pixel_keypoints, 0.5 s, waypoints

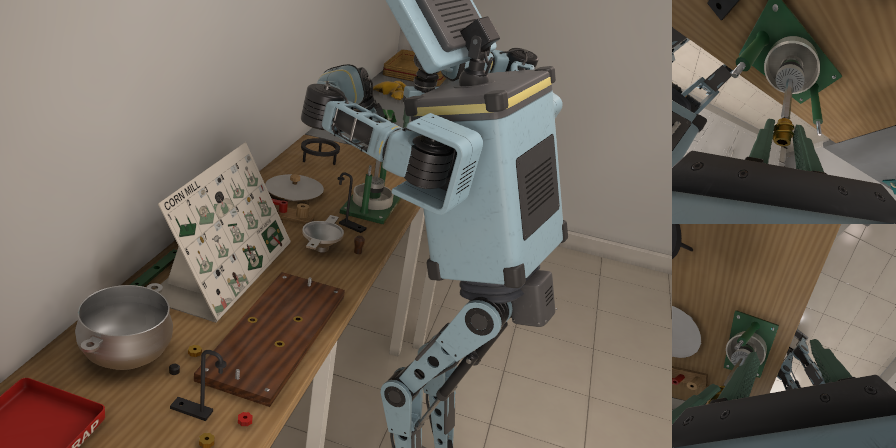R 254 -301 2305, -10 88 46, 97 -2 24, 71. L 127 -241 2220, 36 78 51, -17 -48 86, 27. Base. Camera 1020, 10 -88 -47

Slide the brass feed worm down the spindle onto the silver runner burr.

R587298500567353500594354500 L528330502541380497542384507 B500500500
